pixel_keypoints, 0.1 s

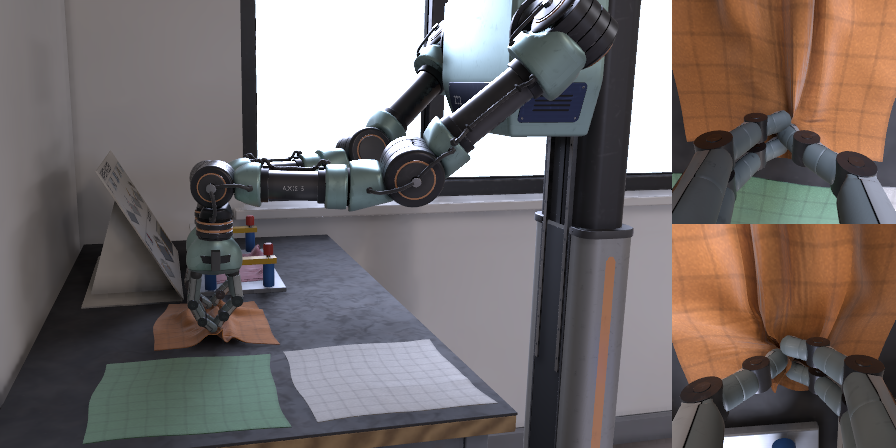R -241 148 1354, -3 99 15, -98 1 -22, 0, tips 0 -6 142, 12 6 143, -12 8 145. L -204 164 1183, -4 97 23, 98 -1 22, 0, tips 0 4 145, 12 -3 146, -12 -4 146. Base. Camera 426, 1 -98 -19

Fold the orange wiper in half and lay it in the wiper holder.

R375518499t500522485i500483491m500479490 L379537498386639500371640499t500470479i500523486m500524486 B500500500
